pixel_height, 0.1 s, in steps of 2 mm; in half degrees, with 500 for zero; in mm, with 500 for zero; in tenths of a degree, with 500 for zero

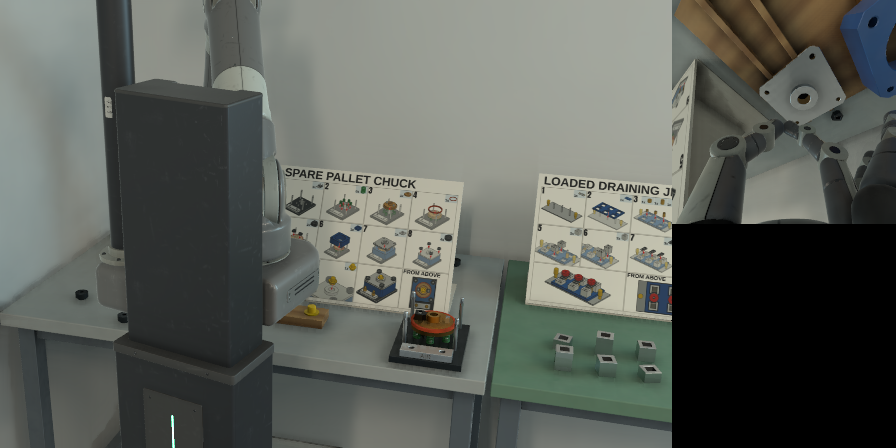R -194 701 1961, 20 97 15, -58 -1 82, 0, tips 0 -12 177, 30 125 157, 0 8 179, -30 123 159. Base. Camera 1575, 1 34 94, 100 -3 0

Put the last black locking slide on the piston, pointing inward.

R245218437t500502498i500493506m500494498r500498501
